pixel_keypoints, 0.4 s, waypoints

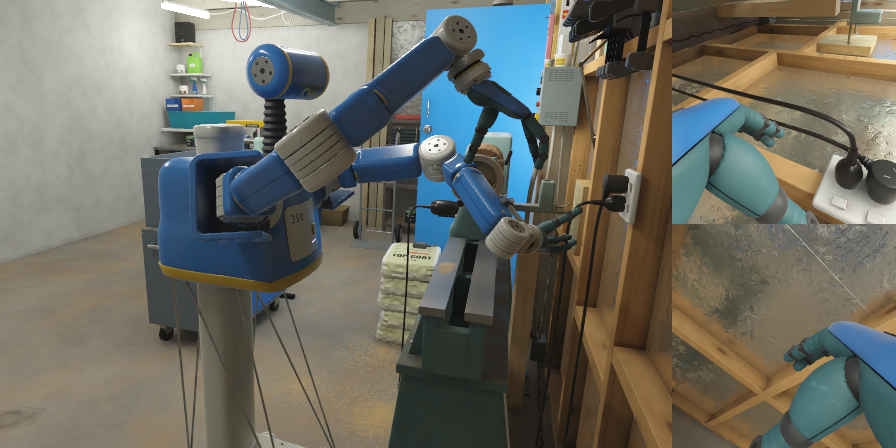R 296 -115 860, -1 97 24, 93 10 -37, 96, tips 15 -12 123, 21 106 124, 4 106 125. L 570 5 1168, 92 -39 6, -20 -59 -78, 96, tips 15 12 123, 21 -106 124, 4 -106 125. Base. Camera 1373, 1 -97 -24

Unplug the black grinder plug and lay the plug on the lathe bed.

R671298501631400501700405501 L690531499740480498730522499 B500499500
